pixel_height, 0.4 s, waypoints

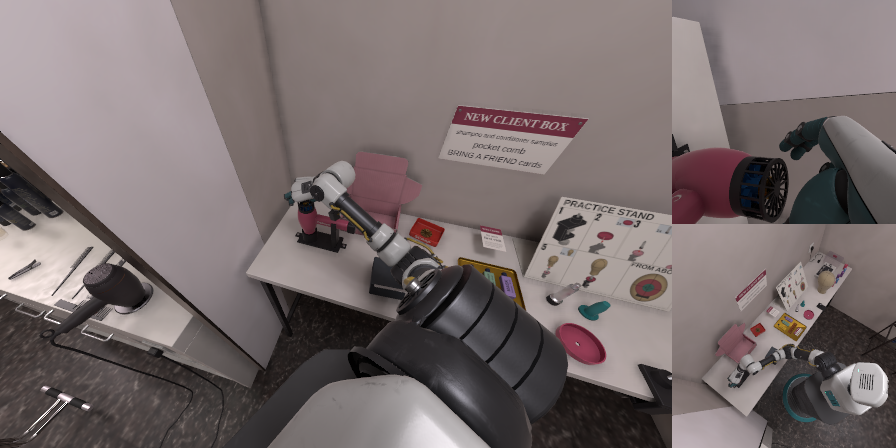R -110 523 602, -8 80 59, -99 -2 -11, 82, tips 14 -2 124, 24 95 126, 6 94 125, -10 41 63, -21 40 57. Base. Head -45 47. Camera 738, 0 73 68, 100 0 0

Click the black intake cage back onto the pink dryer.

R295198272500500500499t500501500i500499500m500500500r500500503l500500503 B500500500 E501499
